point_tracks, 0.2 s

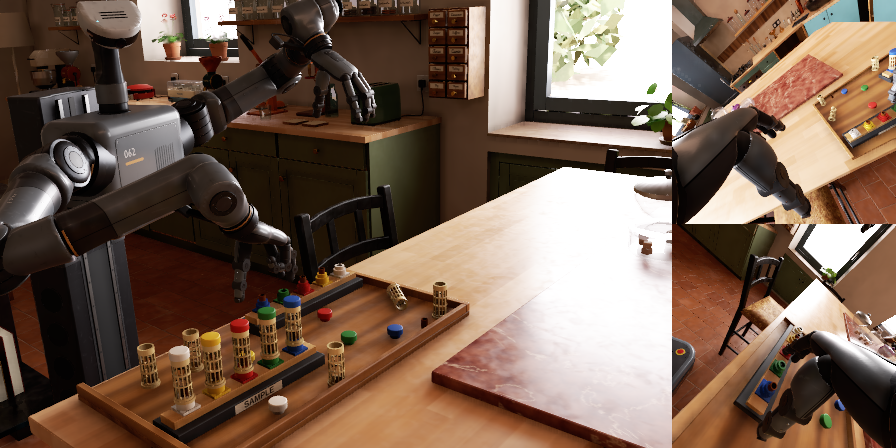R -128 104 1209, 5 95 31, 60 -27 75, 96, tips 17 -12 122, 29 106 123, 6 106 125, -13 41 66. L 6 -234 1459, 5 95 30, -80 -14 58, 96, tips 17 13 122, 29 -106 123, 6 -107 125, -18 -107 121. Camera 549, -4 -95 -30
0: (256.9, 217.3, 1.172)
1: (239.3, 293.9, 1.165)
2: (284.1, 271.7, 1.253)
3: (0.017, -0.012, 0.122)
4: (0.029, 0.106, 0.123)
5: (0.006, 0.106, 0.125)
6: (-0.013, 0.041, 0.066)
10: (335.3, 54.6, 1.423)
11: (316.3, 111.3, 1.492)
12: (360.4, 114.1, 1.425)
13: (0.017, 0.013, 0.122)
14: (0.029, -0.106, 0.123)
15: (0.006, -0.107, 0.125)
16: (-0.018, -0.107, 0.121)

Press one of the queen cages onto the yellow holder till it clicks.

0: (260.3, 216.8, 1.171)
1: (243.1, 292.6, 1.168)
2: (286.9, 272.1, 1.248)
3: (0.017, 0.001, 0.124)
4: (0.028, 0.097, 0.125)
5: (0.006, 0.099, 0.125)
6: (-0.013, 0.041, 0.065)
